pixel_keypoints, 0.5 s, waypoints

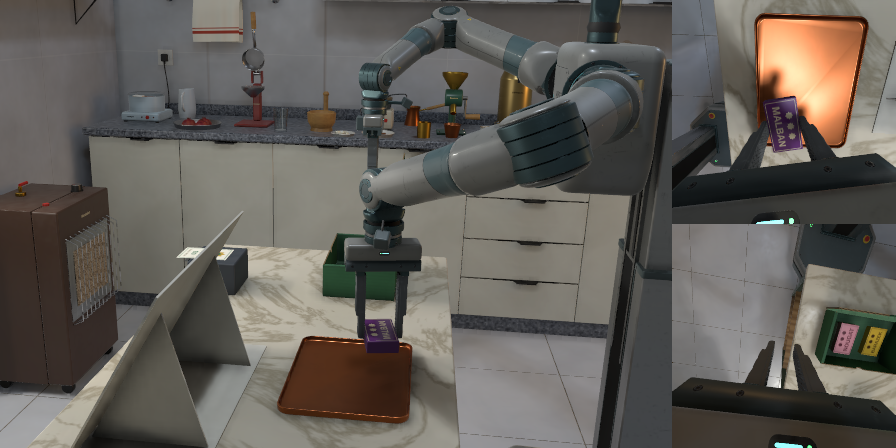R 96 -128 1878, -2 96 28, -11 27 -96, 35. L 78 189 1255, -2 96 28, -100 0 -5, 55. Base. Camera 595, 2 -96 -28

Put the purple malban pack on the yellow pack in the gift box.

R536360500 L539494579521579591552589564 B500500500
